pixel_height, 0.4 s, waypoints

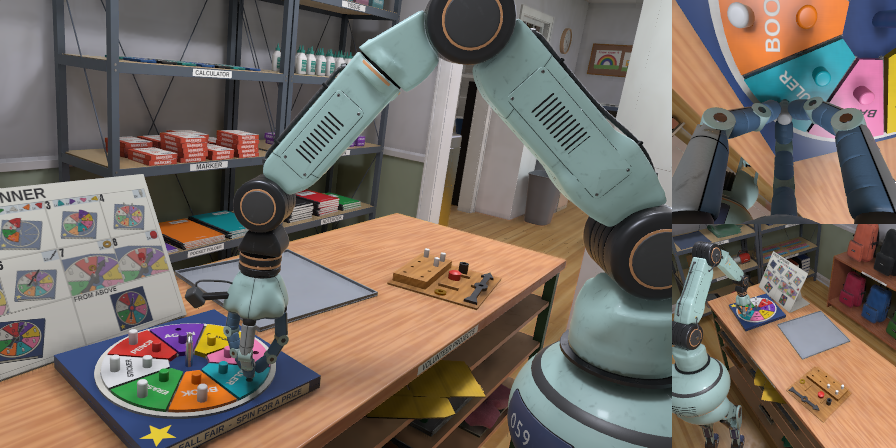R -84 441 740, -2 100 -2, 9 2 100, 8, tips 0 -12 145, 11 6 145, -10 6 145. Base. Camera 502, 3 27 96, 100 -10 0

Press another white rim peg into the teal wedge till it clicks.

R249376039500500500492t500513493i484490490m516490489 B500500500
